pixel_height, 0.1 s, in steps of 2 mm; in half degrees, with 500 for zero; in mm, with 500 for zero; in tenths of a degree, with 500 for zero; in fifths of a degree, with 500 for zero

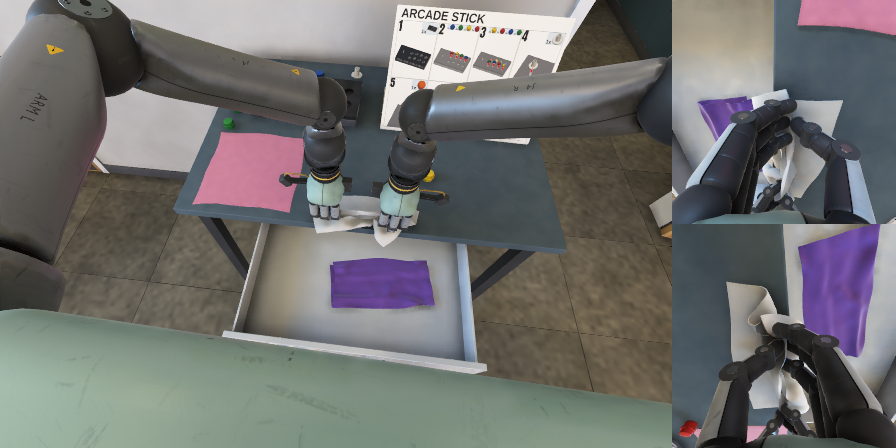R 129 641 377, -1 100 1, -14 0 -99, 0, tips 0 -9 145, 23 -3 145, 0 9 149, -23 -4 145. L -21 642 401, 0 100 -1, 14 1 99, 0, tips 0 16 143, 23 5 144, 0 0 146, -23 5 144. Base. Head 8 60. Camera 1476, 0 87 50, 100 0 0

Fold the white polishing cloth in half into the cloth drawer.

R390216416500500500500t500514494i500498499m500487495r500498499 L327207415500500500500t500496499i500499500m500505497r500500500 B500500500 E500499
